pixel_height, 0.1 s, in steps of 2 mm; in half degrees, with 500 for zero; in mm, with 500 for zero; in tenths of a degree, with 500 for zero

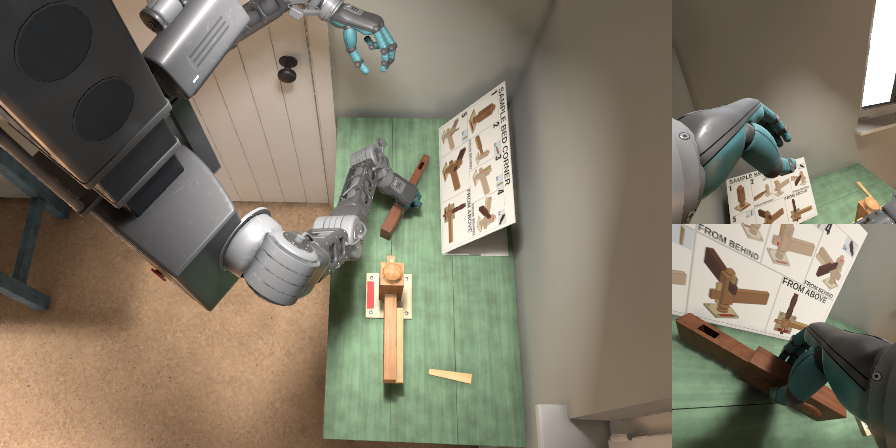R 128 1621 716, 3 100 5, 88 0 -47, 43, tips 15 19 124, 24 76 125, 6 76 125, -10 40 65. L 36 1062 775, 27 76 -59, -92 39 7, 27, tips 15 -26 124, 24 -67 125, 6 -68 125, -10 -40 66. Base. Camera 2442, -4 93 37, 100 4 0

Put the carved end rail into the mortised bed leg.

R402198410500500500503t500497500i500501500m500500500r500500501 L374065690500500500499t500500500i501499501m500500500r500500500
